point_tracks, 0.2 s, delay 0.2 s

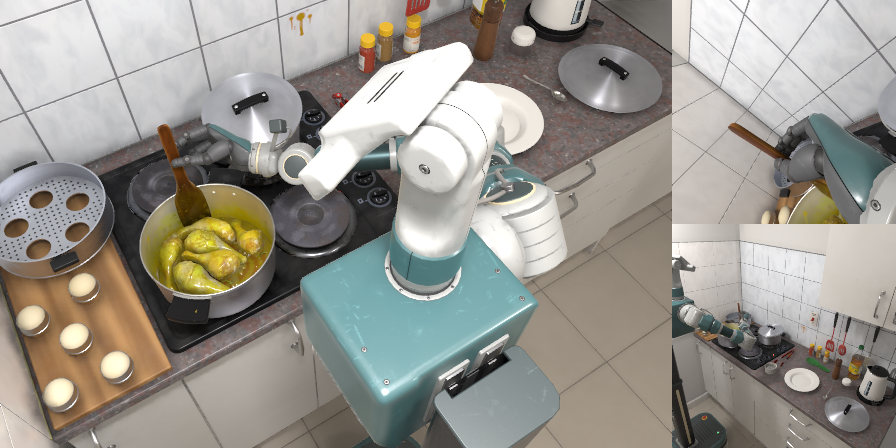R -289 -121 1107, -88 40 -26, -48 -76 44, 2, tips 14 38 124, 23 55 124, 7 55 125, -10 43 56, -22 42 51. Base. Camera 1084, -1 -57 -82
0: (236.5, 132.6, 1.139)
1: (178.1, 161.0, 1.103)
2: (173.6, 152.3, 1.112)
3: (0.014, 0.038, 0.124)
4: (0.023, 0.055, 0.124)
5: (0.007, 0.055, 0.125)
6: (-0.010, 0.043, 0.056)
7: (-0.022, 0.042, 0.051)
base: (0.000, 0.000, 0.000)

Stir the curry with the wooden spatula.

0: (242.3, 138.6, 1.129)
1: (183.4, 167.2, 1.094)
2: (179.3, 159.3, 1.103)
3: (0.022, 0.069, 0.109)
4: (0.021, 0.044, 0.119)
5: (0.005, 0.037, 0.114)
base: (0.019, 0.002, 0.000)
